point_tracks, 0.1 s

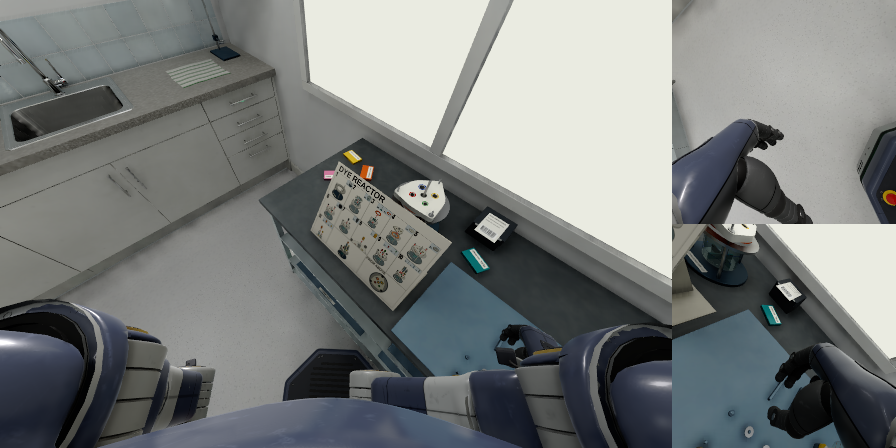R 401 293 538, 0 57 82, 52 -70 48, 32, tips 15 24 124, 24 70 126, 6 70 125, -10 40 66, -22 39 60. L -467 603 771, 43 79 44, 71 1 -70, 96, tips 15 12 123, 21 -106 124, 4 -106 125, -13 -107 122, -28 -104 102. Base. Camera 1571, 0 -57 -82
0: (544.7, 340.5, 0.440)
1: (504.4, 358.9, 0.526)
2: (508.0, 337.7, 0.551)
3: (0.015, 0.024, 0.124)
4: (0.024, 0.070, 0.126)
5: (0.006, 0.070, 0.125)
6: (-0.010, 0.040, 0.066)
7: (-0.022, 0.039, 0.060)
10: (169.0, 385.7, 0.718)
11: (200.8, 413.1, 0.730)
12: (190.9, 393.6, 0.811)
13: (0.015, 0.012, 0.123)
14: (0.021, -0.106, 0.124)
15: (0.004, -0.106, 0.125)
16: (-0.013, -0.107, 0.122)
17: (-0.028, -0.104, 0.102)
base: (0.000, 0.000, 0.000)

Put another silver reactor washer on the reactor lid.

0: (538.0, 359.7, 0.462)
1: (500.8, 374.8, 0.548)
2: (503.8, 353.2, 0.573)
3: (0.015, 0.023, 0.124)
5: (0.006, 0.070, 0.126)
6: (-0.010, 0.040, 0.067)
7: (-0.021, 0.039, 0.060)
10: (168.9, 385.6, 0.718)
11: (200.7, 413.0, 0.730)
12: (190.9, 393.6, 0.812)
